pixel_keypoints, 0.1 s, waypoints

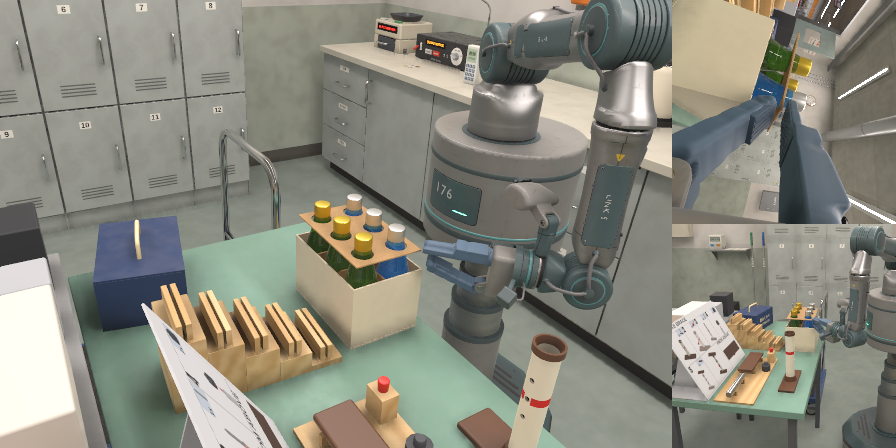R 160 45 924, -96 -18 19, 7 -88 -48, 11. Base. Camera 628, 3 -89 -46

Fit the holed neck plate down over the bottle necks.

R665552495590560509595506491 B500499500
